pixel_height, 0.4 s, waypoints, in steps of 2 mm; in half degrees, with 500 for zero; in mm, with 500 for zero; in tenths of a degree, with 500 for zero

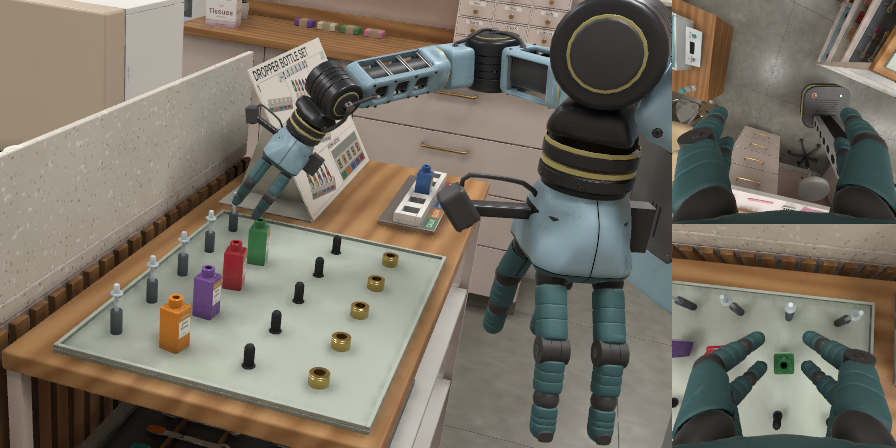R -81 484 1269, -49 87 8, 16 0 99, 38, tips 19 -27 131, 19 27 131, -19 27 131, -19 -27 131. L 175 297 511, 0 100 0, -6 0 100, 112, tips 19 66 131, 19 -66 131, -19 -66 131, -19 66 131. Base. Camera 1459, 4 38 93, 99 -10 0

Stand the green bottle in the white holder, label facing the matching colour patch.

R252210476500499500501t500500500i500500500m500501500r500500500 L542364581500500500500 B500500500
